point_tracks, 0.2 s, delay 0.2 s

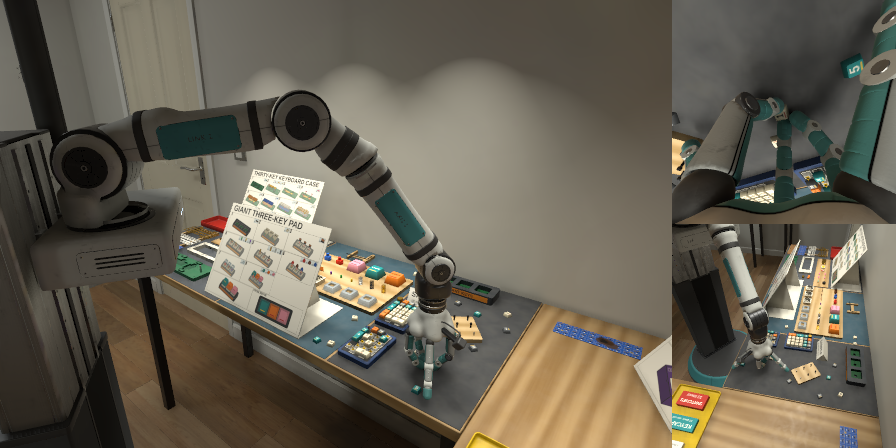R 214 323 943, 2 94 34, -86 -16 49, 13, tips 0 -14 146, 110 -35 132, 9 12 146, -9 13 147, -111 -36 131. Base. Camera 644, -2 -94 -34
0: (430.0, 317.4, 0.902)
1: (434.0, 364.2, 0.935)
2: (420.2, 359.6, 0.951)
3: (0.000, -0.014, 0.146)
4: (0.110, -0.035, 0.132)
5: (0.009, 0.012, 0.146)
6: (-0.009, 0.013, 0.147)
7: (-0.111, -0.036, 0.131)
base: (0.000, 0.000, 0.000)

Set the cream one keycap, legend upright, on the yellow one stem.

0: (430.5, 309.2, 0.895)
1: (434.3, 356.5, 0.928)
2: (420.8, 352.2, 0.944)
3: (0.000, -0.013, 0.146)
4: (0.109, -0.035, 0.132)
6: (-0.009, 0.011, 0.146)
